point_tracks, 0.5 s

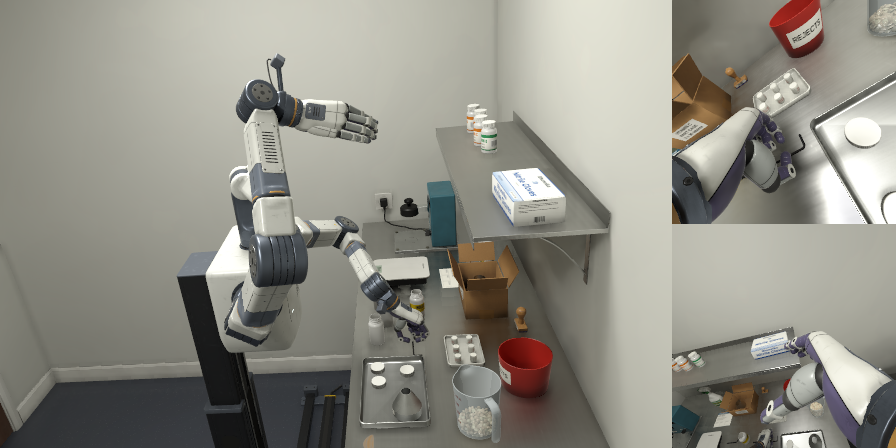R 28 -212 1216, 47 23 85, 88 -2 -48, 96, tips 15 -12 123, 21 106 124, 4 106 125, -13 107 122, -28 104 102. L 244 377 1760, 10 95 30, -99 7 11, 6, tips 18 -32 106, 18 -62 108, 6 -43 74, -10 -40 66, -21 -39 60. Camera 2007, -11 -91 -40
0: (320.9, 104.0, 1.114)
1: (325.0, 129.2, 1.244)
2: (372.0, 123.5, 1.188)
3: (0.015, -0.012, 0.123)
4: (0.021, 0.106, 0.124)
5: (0.004, 0.106, 0.125)
6: (-0.013, 0.107, 0.122)
7: (-0.028, 0.104, 0.102)
10: (409.7, 307.9, 1.724)
11: (407.9, 342.2, 1.762)
12: (416.0, 341.8, 1.759)
13: (0.018, -0.032, 0.106)
14: (0.018, -0.062, 0.108)
15: (0.006, -0.043, 0.074)
16: (-0.010, -0.040, 0.066)
17: (-0.021, -0.039, 0.060)

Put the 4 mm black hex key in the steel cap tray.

0: (320.8, 104.0, 1.114)
1: (324.9, 129.2, 1.244)
2: (371.9, 123.5, 1.188)
10: (410.1, 317.2, 1.738)
11: (408.3, 350.9, 1.776)
12: (416.4, 350.6, 1.773)
14: (0.017, -0.062, 0.108)
15: (0.007, -0.043, 0.075)
16: (-0.010, -0.040, 0.067)
